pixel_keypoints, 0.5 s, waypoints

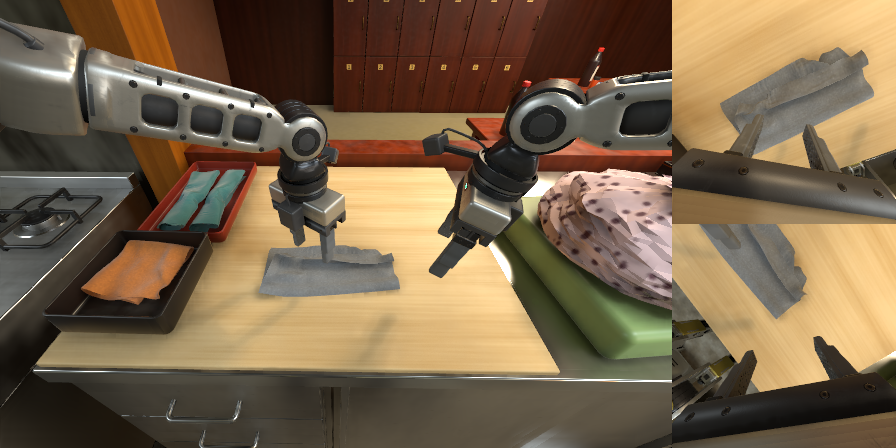R 162 35 427, -22 68 70, 39 -59 71, 80. L -40 38 491, 4 73 68, 79 40 -47, 55. Base. Head 0 40. Camera 415, 0 -77 -64

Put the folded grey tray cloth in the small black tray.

R699435406631568430644504431 L480448520504539533464526493 B500500500
